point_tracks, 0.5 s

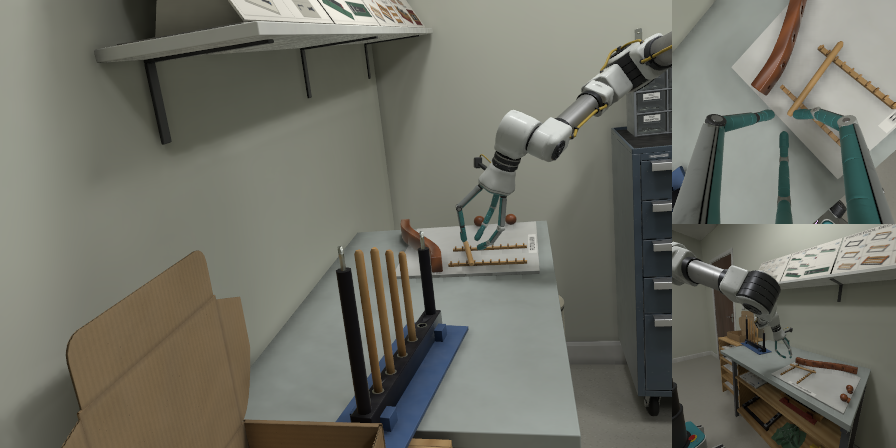R 337 38 1524, -22 84 50, 97 22 6, 33, tips 0 -23 199, 20 11 199, -20 12 200. Base. Camera 560, -14 -96 -25
0: (490.4, 196.5, 1.465)
1: (462.8, 236.4, 1.523)
2: (483.9, 241.2, 1.526)
3: (0.000, -0.023, 0.199)
4: (0.020, 0.011, 0.199)
5: (-0.020, 0.012, 0.200)
base: (0.000, 0.000, 0.000)

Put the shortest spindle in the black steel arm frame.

0: (486.2, 187.8, 1.596)
1: (467.2, 229.8, 1.641)
2: (487.8, 233.7, 1.629)
3: (0.000, -0.024, 0.199)
4: (0.020, 0.011, 0.200)
5: (-0.020, 0.012, 0.199)
